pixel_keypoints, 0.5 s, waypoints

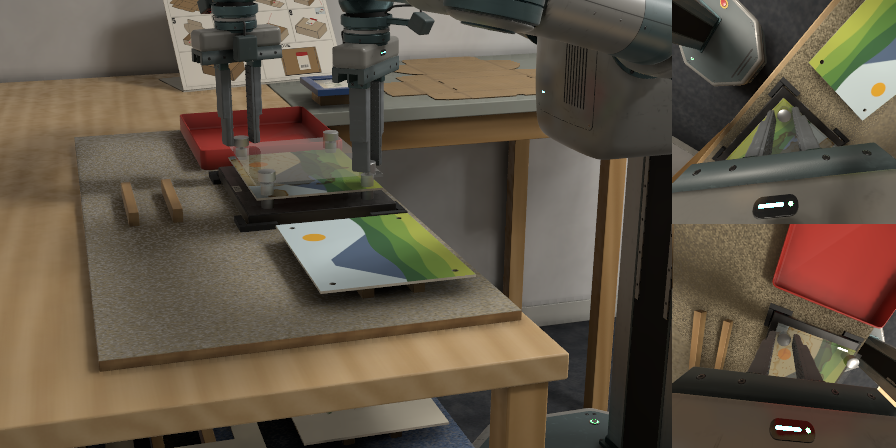R -147 -137 1604, 2 95 31, 89 -16 43, 32. L 44 -90 1452, 1 95 31, -41 29 -87, 32. Base. Camera 452, -1 -95 -31

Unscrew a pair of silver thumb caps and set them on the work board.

R401252501392368505416366496 L529277500522407506538400494 B500500500
